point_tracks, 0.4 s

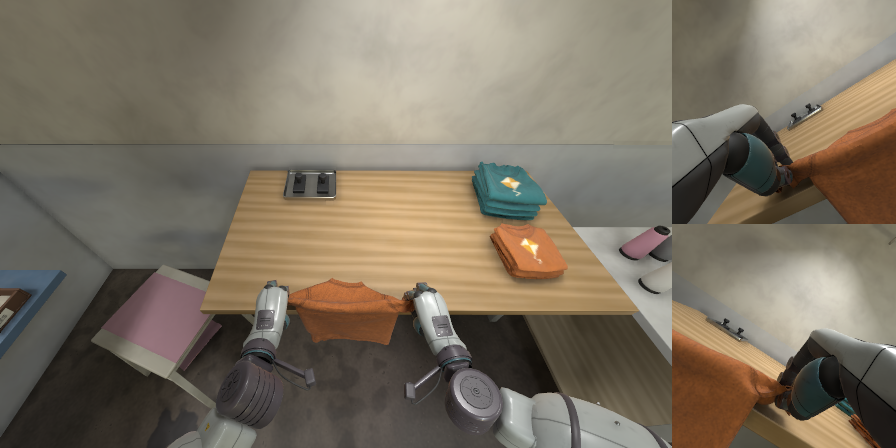R 198 196 677, -5 0 100, -6 -100 0, 0, tips 21 50 153, 31 64 155, 6 62 155. L -138 197 676, -4 12 99, 6 99 -11, 0, tips 21 -50 153, 29 -68 155, 5 -65 154. Base. Head 0 48. Camera 672, 0 -67 -74
0: (430.5, 314.8, 0.557)
1: (411.5, 302.4, 0.677)
2: (411.0, 294.8, 0.677)
3: (0.021, 0.050, 0.153)
4: (0.031, 0.064, 0.155)
5: (0.006, 0.062, 0.155)
10: (272.3, 309.0, 0.557)
11: (281.7, 303.2, 0.674)
12: (281.4, 295.3, 0.677)
13: (0.021, -0.050, 0.153)
14: (0.029, -0.068, 0.155)
15: (0.005, -0.065, 0.154)
base: (0.000, 0.000, 0.000)
head: (0.000, 0.837)

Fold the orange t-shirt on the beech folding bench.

0: (427.6, 304.3, 0.572)
1: (409.6, 294.0, 0.692)
2: (409.1, 286.5, 0.692)
3: (0.024, 0.077, 0.141)
4: (0.029, 0.046, 0.147)
5: (0.007, 0.052, 0.150)
10: (274.1, 298.1, 0.570)
11: (282.7, 296.4, 0.687)
12: (282.4, 288.7, 0.690)
13: (0.025, -0.076, 0.142)
14: (0.029, -0.049, 0.147)
15: (0.006, -0.058, 0.150)
